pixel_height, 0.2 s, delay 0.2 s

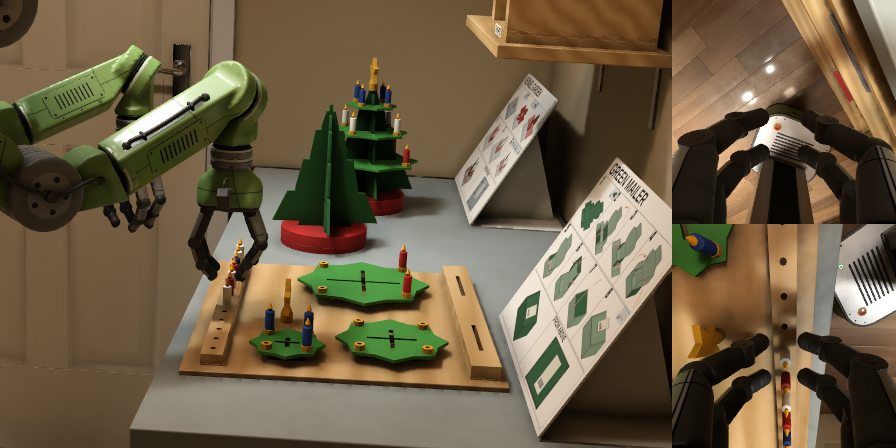R -130 492 1543, 0 100 0, -100 0 0, 24, tips 18 -20 147, 18 20 147, -18 20 147, -18 -20 147. L -322 515 1856, -1 100 0, 79 1 -61, 26, tips 18 21 146, 18 -21 147, -18 -21 147, -18 21 147. Base. Camera 578, 1 26 97, 100 -6 0

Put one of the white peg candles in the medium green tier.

R226290049500500500487t500506498i500491497m500491497r500508498 L131219063500500500501t500499500i500500500m500500500r500500500 B500500500
